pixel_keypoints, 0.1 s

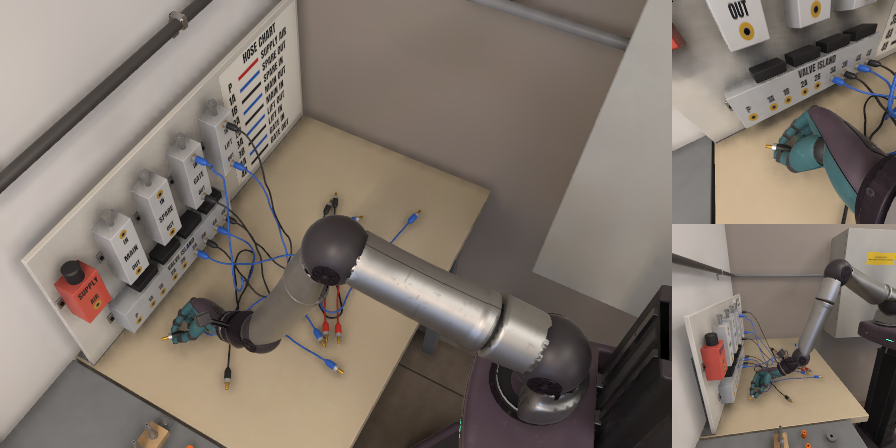R -323 223 1384, -71 57 42, -27 -77 58, 1, tips 15 36 125, 16 60 125, 7 44 64, -10 42 57, -21 41 52. Base. Camera 1280, 0 -59 -80

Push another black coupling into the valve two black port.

R387617496348654507349645504t501511496i502488496m500501499r500500499l500500500 B500500500
